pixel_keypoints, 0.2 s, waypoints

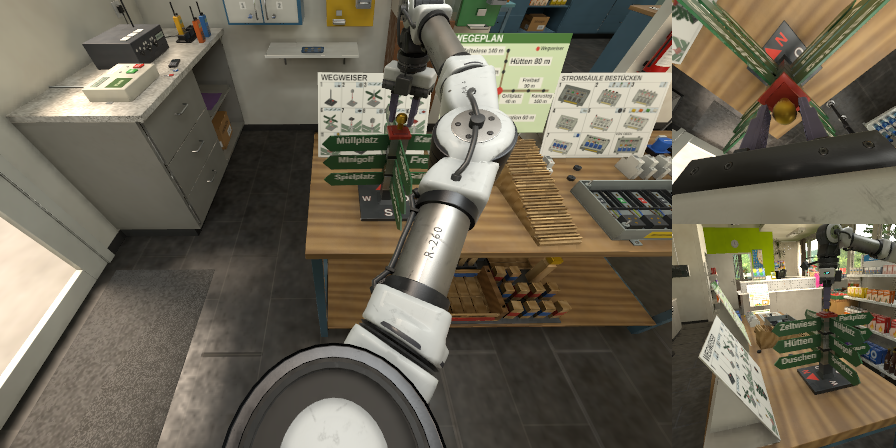R 168 -270 681, 0 64 77, 85 40 -34, 39. Base. Camera 1463, 0 -65 -76

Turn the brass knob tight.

R574266500554346476574340525 B500500500
